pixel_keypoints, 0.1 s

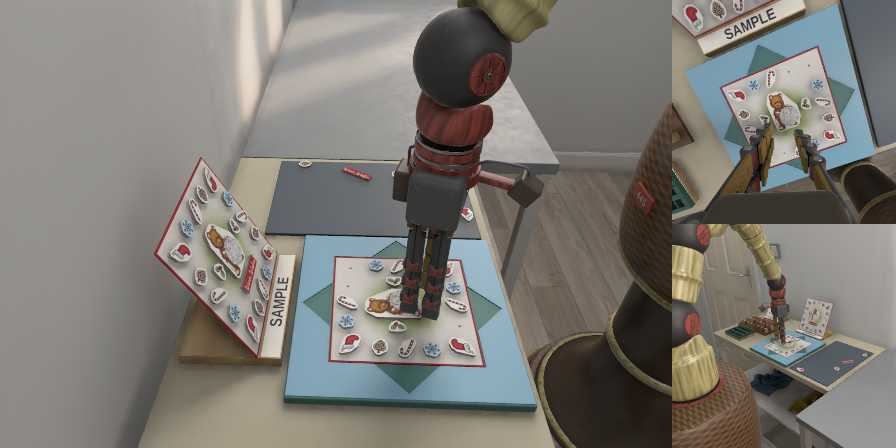R 107 77 600, 0 79 62, 36 -57 74, 34. Camera 495, 0 -78 -63

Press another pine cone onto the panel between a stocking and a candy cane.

R593428572576566567587528561
